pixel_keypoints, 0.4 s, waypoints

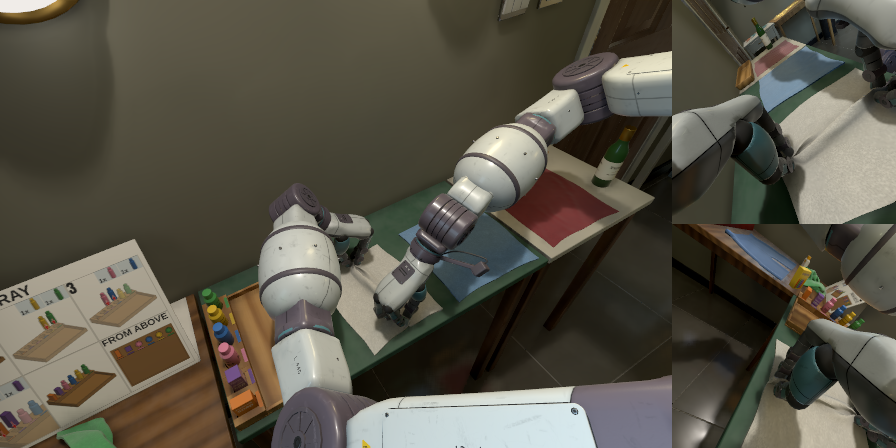R 137 209 760, 9 71 69, -89 37 -27, 1, tips 21 34 152, 29 55 152, 6 54 151. L 53 88 893, 13 69 71, -89 40 -23, 0, tips 22 -35 152, 30 -55 152, 6 -56 152. Base. Camera 718, -10 -70 -70

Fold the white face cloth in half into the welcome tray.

R563580477563629478557633481t502526493i499487494m501498498 L514491481517542484521539482t502475493i498513494m500504498 B500500500
